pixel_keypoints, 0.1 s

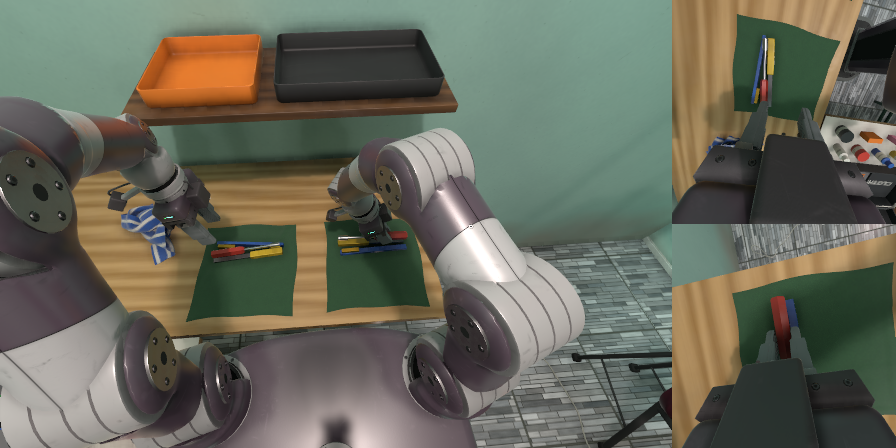R 127 28 766, 47 46 75, 6 83 -55, 21. L -258 8 595, 17 55 82, 6 82 -56, 44. Base. Head -6 56. Camera 1461, 0 -56 -83

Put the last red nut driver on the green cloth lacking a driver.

R530483503546509500548524507 L336448500370527497376484503 B500500500 E501500
